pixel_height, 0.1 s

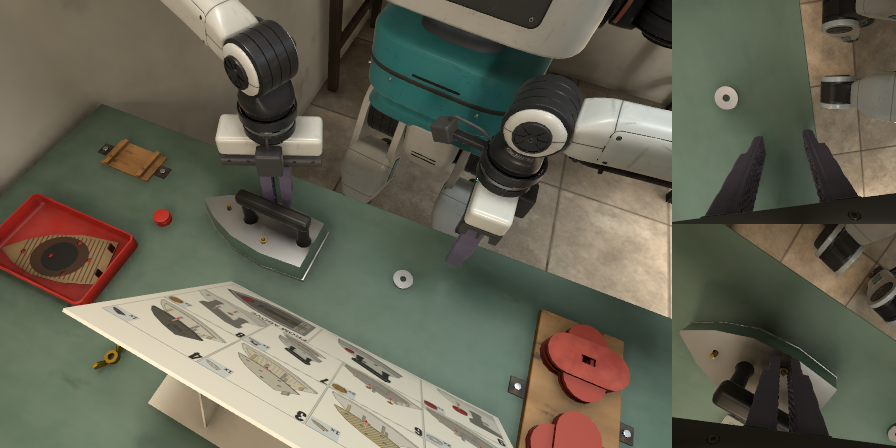R -68 526 350, 0 100 -4, 100 0 1, 10. L 210 527 289, 0 100 0, 41 0 91, 46. Base. Camera 580, 3 86 52, 100 -4 0

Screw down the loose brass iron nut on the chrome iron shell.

R279205055500500500498 L459243053 B500500500
